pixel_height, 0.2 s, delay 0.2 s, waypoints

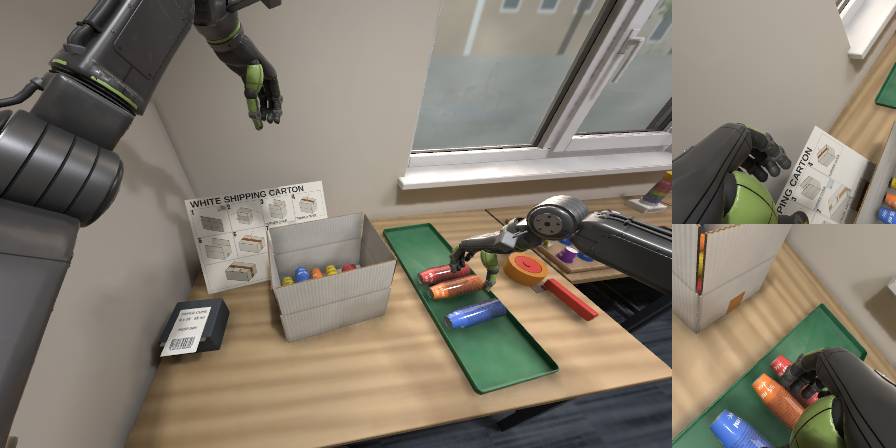R 329 441 356, 5 98 -21, -45 21 87, 66, tips 15 6 125, 21 87 125, 4 87 125, -12 88 121, -28 89 109. L -144 114 499, -1 100 -5, -28 -5 -96, 46, tips 15 -16 124, 21 -77 125, 4 -77 125, -13 -78 122, -27 -80 109. Base. Head -5 38. Camera 618, 0 61 79, 100 0 0

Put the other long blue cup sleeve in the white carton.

R492285148497524494499t500500500i500500500m500500500r500500500l500500500 L266118504500500500501t500500500i500499500m500500501r500500500l500500500 E495500
